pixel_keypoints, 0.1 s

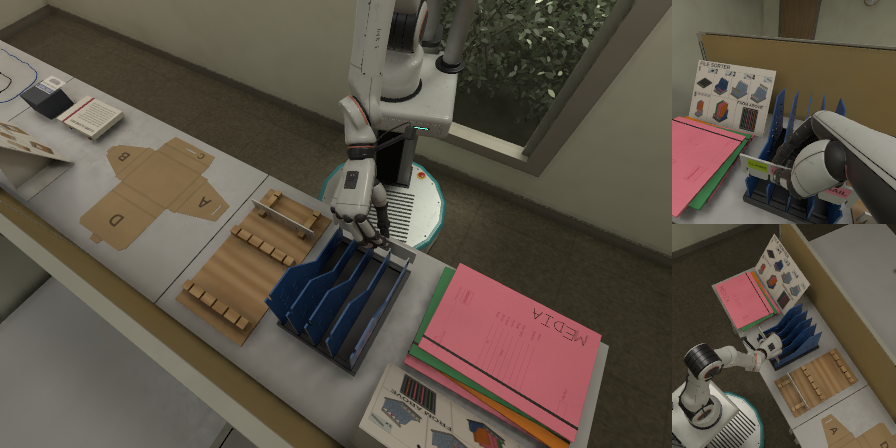R 111 31 789, 44 70 57, -53 71 -46, 0, tips 21 56 176, 33 77 178, 10 76 178, -15 61 79, -31 60 72. Base. Camera 874, -5 -50 -86

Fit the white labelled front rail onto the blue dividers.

R525467515547517512543526512t500515494i499493498m499492496r500500500l501500500 B500500500
